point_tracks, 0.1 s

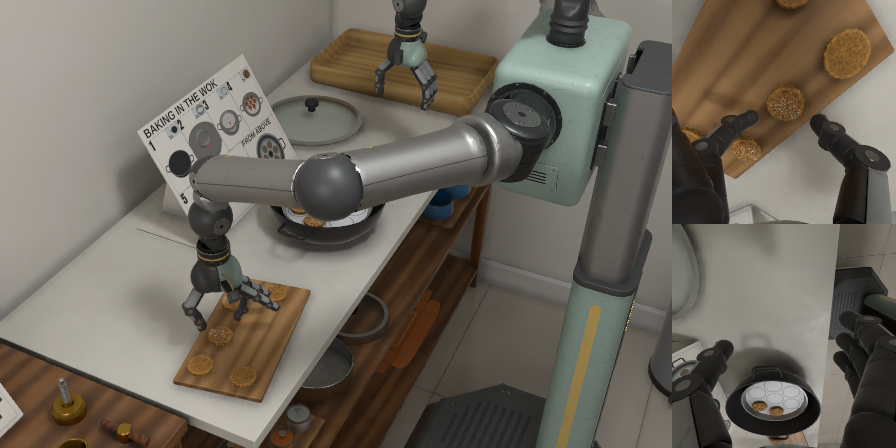R 162 -309 2026, -1 81 59, 90 26 -35, 104, tips 0 -62 145, 23 60 146, 0 60 146, -23 60 146. L -218 177 1594, -1 81 59, -91 23 -33, 51, tips 0 36 145, 23 -103 129, 0 -33 147, -23 -101 131. Base. Camera 1150, 1 -81 -59
0: (405.7, 46.8, 1.956)
1: (379.0, 88.1, 2.048)
2: (427.1, 99.0, 2.005)
3: (0.000, -0.062, 0.145)
4: (0.023, 0.060, 0.146)
5: (0.000, 0.060, 0.146)
6: (-0.023, 0.060, 0.146)
10: (214.4, 267.2, 1.523)
11: (200.8, 322.1, 1.582)
12: (237.2, 312.0, 1.605)
13: (0.000, 0.036, 0.145)
14: (0.023, -0.103, 0.129)
15: (0.000, -0.033, 0.147)
16: (-0.023, -0.101, 0.131)
base: (0.000, 0.000, 0.000)

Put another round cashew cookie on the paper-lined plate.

0: (405.7, 46.8, 1.956)
1: (379.0, 88.0, 2.048)
2: (427.2, 99.0, 2.005)
4: (0.023, 0.059, 0.147)
5: (0.000, 0.059, 0.147)
6: (-0.023, 0.059, 0.147)
10: (214.6, 269.7, 1.526)
11: (200.9, 324.4, 1.585)
12: (237.5, 314.1, 1.609)
13: (0.000, 0.037, 0.145)
14: (0.023, -0.102, 0.129)
15: (0.000, -0.035, 0.147)
16: (-0.023, -0.103, 0.129)
